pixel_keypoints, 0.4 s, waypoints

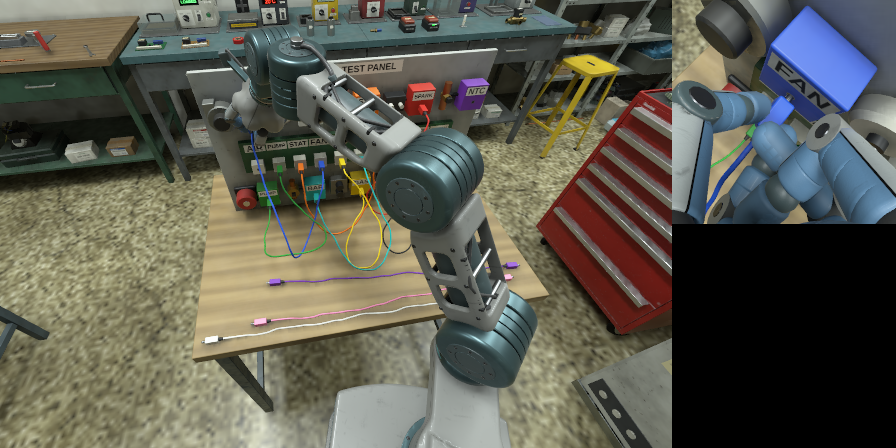R -175 -214 684, -33 11 94, 94 1 34, 0, tips 0 -26 158, -23 0 98, 0 -14 134, -1 0 150. Base. Head 9 50. Camera 698, 0 -65 -76

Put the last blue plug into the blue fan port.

R429316512418352510427354510t500531483i500500500m500504505r516500488 B500500500
